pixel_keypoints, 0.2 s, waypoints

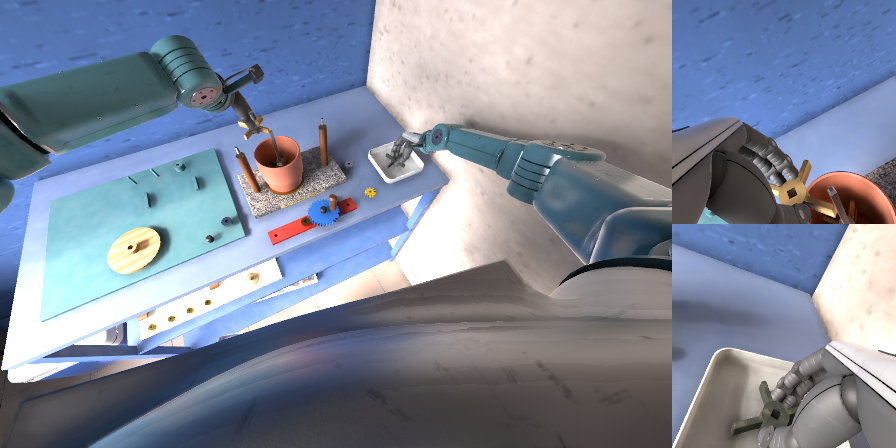R 210 -228 808, -31 46 83, -5 -88 47, 24, tips 15 27 124, 23 66 125, 7 66 125. L -201 -240 554, 25 33 91, 48 77 -41, 23, tips 16 -26 124, 24 -64 126, 6 -65 125. Base. Camera 625, 0 -48 -88

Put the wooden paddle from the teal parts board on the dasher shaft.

R579360501560410497558393504t500499500i500501500m500501500 L389281517427351520422341509t501489497i499506498m499506498 B500500500
